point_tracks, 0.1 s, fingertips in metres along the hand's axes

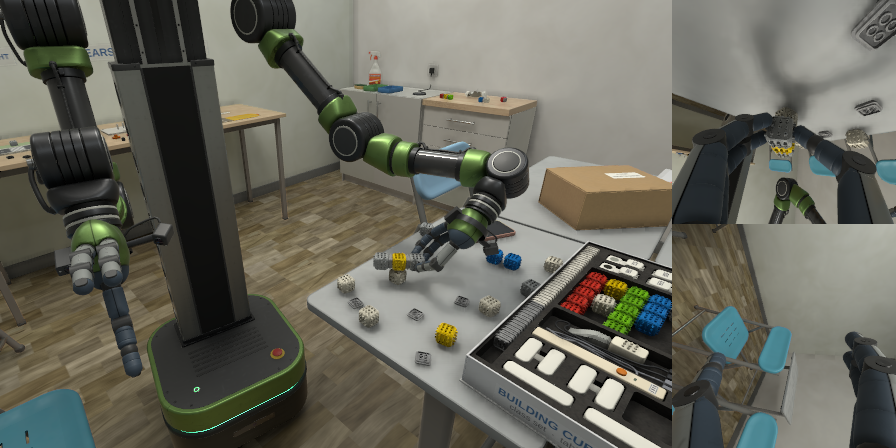R -225 104 393, 52 59 -62, 12 -76 -63, 126, tips 0 -75 146, 12 74 147, -12 74 147. L 173 76 775, -61 61 51, -21 50 -84, 23, tips 0 18 143, 12 -21 146, -12 -24 147. Base. Camera 1226, -2 -89 -45
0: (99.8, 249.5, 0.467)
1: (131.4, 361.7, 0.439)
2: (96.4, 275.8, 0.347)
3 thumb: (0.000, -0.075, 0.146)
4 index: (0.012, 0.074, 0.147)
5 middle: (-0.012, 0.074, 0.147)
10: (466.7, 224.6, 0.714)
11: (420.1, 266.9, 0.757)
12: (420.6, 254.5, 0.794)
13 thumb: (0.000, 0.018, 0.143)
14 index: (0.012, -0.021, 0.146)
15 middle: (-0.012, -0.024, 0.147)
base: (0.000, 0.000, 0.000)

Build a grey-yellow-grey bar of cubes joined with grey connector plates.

0: (100.0, 249.7, 0.467)
1: (131.6, 361.9, 0.439)
2: (96.8, 276.1, 0.347)
10: (466.7, 224.4, 0.714)
11: (420.2, 264.6, 0.763)
12: (420.5, 256.3, 0.787)
13 thumb: (0.000, 0.004, 0.137)
14 index: (0.012, -0.009, 0.142)
15 middle: (-0.012, -0.010, 0.142)
